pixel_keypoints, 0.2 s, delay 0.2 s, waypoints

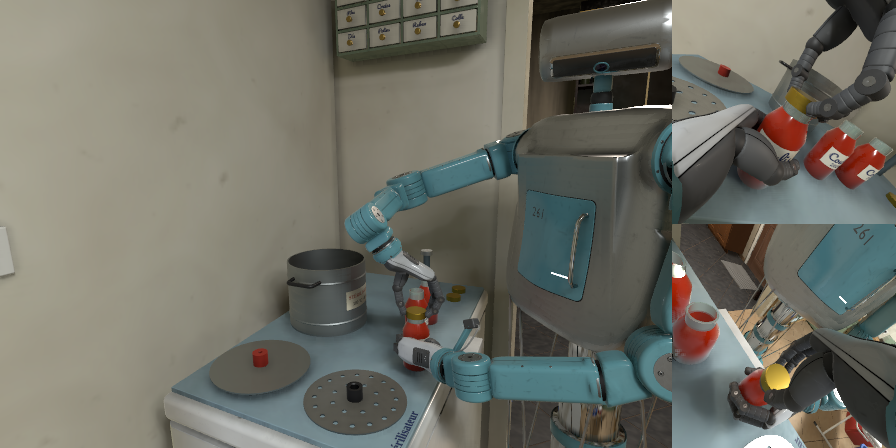R 174 186 876, 3 98 19, 99 0 -16, 37, tips 16 20 124, 23 72 125, 7 71 124. L 188 266 920, 26 8 96, 97 1 -26, 22, tips 15 -30 122, 21 -69 124, 4 -65 125. Base. Camera 504, -4 -98 -19

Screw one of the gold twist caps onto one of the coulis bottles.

R579549500572623516585633486t503526493i498485496m500490497 L577691501587674503575672499t502477493i499513498m501511496 B500500500
